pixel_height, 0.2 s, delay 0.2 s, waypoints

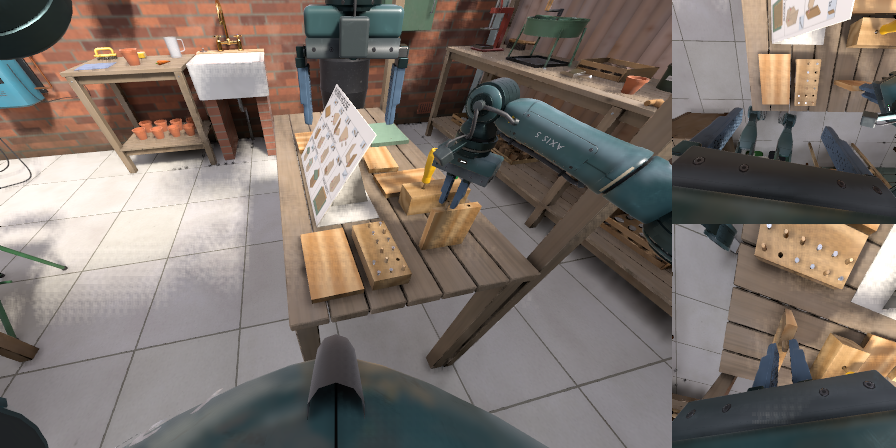R 256 341 430, -1 100 0, -71 -1 71, 16. L 20 134 373, 0 100 0, 100 0 0, 110. Base. Head 0 44. Camera 501, 0 70 72, 100 0 0

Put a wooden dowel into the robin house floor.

R450195171501500500500 L348113367 B500500500
